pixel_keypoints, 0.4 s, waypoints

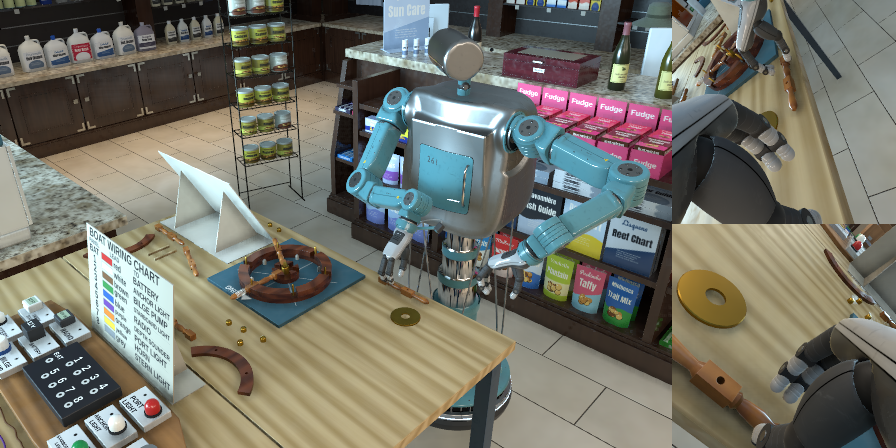R 172 152 1735, 3 88 47, -72 34 -61, 31, tips 15 23 124, 21 70 126, 4 70 125. L 419 171 1525, 2 89 46, 87 21 -44, 49, tips 16 -15 124, 22 -78 125, 4 -79 125. Base. Camera 991, -3 -88 -47

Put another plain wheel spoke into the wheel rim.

R559535508563583506553592509t500500500 L667538500678605499648592501t500500500i500500500m500500500
